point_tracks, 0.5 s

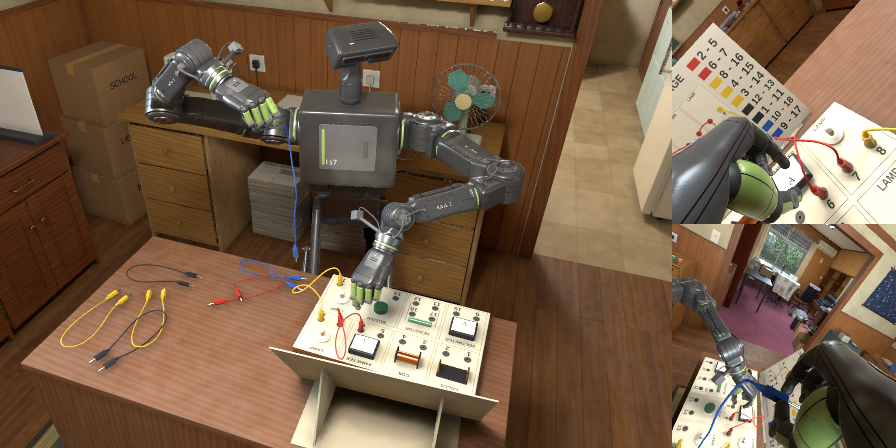R -149 -208 1218, 37 79 49, 75 7 -66, 1, tips 18 35 106, 19 56 108, 6 45 63, -10 43 56, -22 41 51. L 64 186 1318, -5 84 54, 57 -42 71, 12, tips 15 -28 125, 15 -66 126, 6 -44 74, -10 -40 66, -21 -39 60. Base. Camera 1827, 1 -82 -58
0: (244.1, 80.5, 1.160)
1: (265.1, 130.1, 1.225)
2: (271.2, 129.7, 1.211)
3: (0.018, 0.035, 0.106)
4: (0.019, 0.056, 0.108)
5: (0.006, 0.045, 0.063)
6: (-0.010, 0.043, 0.056)
7: (-0.022, 0.041, 0.051)
10: (365.3, 259.7, 1.254)
11: (365.0, 296.4, 1.330)
12: (358.0, 303.2, 1.307)
13: (0.015, -0.028, 0.125)
14: (0.015, -0.066, 0.126)
15: (0.006, -0.044, 0.074)
16: (-0.010, -0.040, 0.066)
17: (-0.021, -0.039, 0.060)
base: (0.000, 0.000, 0.000)

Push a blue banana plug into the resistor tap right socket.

0: (240.3, 82.6, 1.158)
1: (262.0, 132.1, 1.223)
2: (267.6, 131.9, 1.209)
3: (0.018, 0.046, 0.101)
4: (0.022, 0.044, 0.099)
5: (0.007, 0.045, 0.063)
7: (-0.021, 0.041, 0.051)
10: (365.9, 261.8, 1.243)
11: (366.2, 294.1, 1.329)
12: (360.8, 302.7, 1.307)
15: (0.007, -0.044, 0.074)
